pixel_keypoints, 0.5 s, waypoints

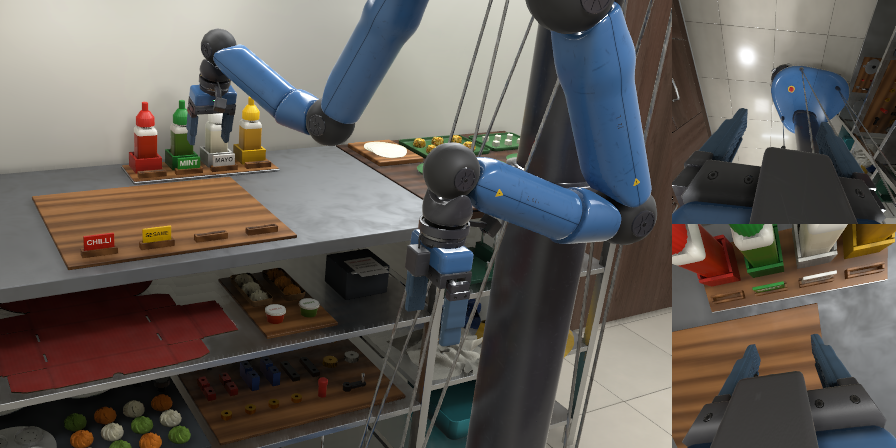R -291 -199 1880, -19 80 57, 89 -12 45, 70. L 138 136 1179, -7 92 38, -38 -37 85, 94. Base. Camera 673, 7 -92 -38

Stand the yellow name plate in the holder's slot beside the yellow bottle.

R349319392321399394367393399 L604525500 B500500500
